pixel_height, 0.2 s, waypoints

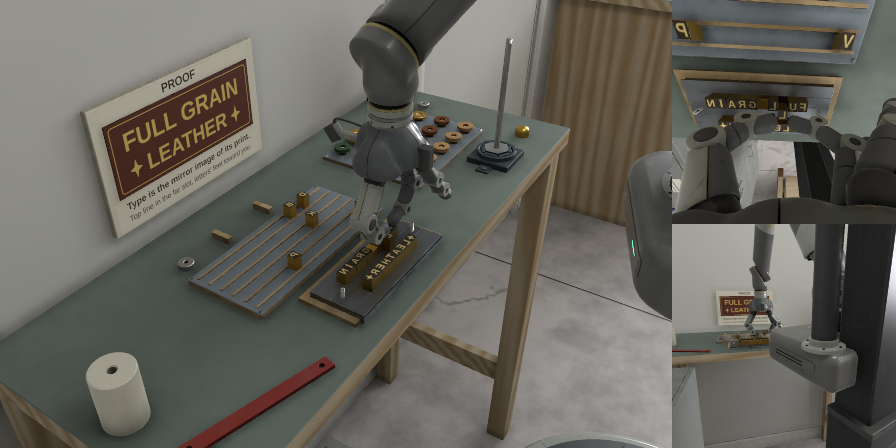R 60 580 823, 0 100 0, 58 0 82, 12, tips 0 -21 157, 30 124 157, 0 15 159, -30 121 160. Base. Camera 631, -2 57 82, 100 3 0

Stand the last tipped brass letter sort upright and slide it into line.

R388227051500500501502t500501500i500501499m500503501r500505496 B500500500
